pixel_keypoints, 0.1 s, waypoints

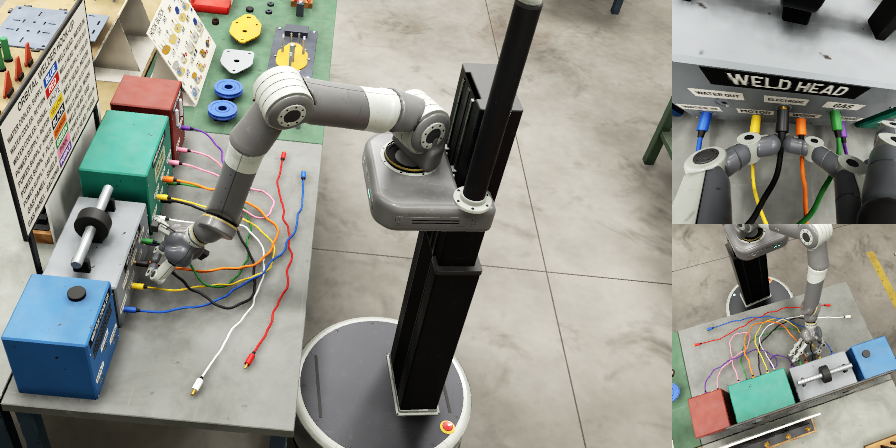R -469 102 1915, -72 40 57, 9 -76 64, 2, tips 0 -16 159, 30 122 159, 0 9 161, -30 119 162. Base. Camera 1490, 9 -73 -67

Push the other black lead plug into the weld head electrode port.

R341529499314560500315553498t500520488i500491507m500473480r500494504 B500500500
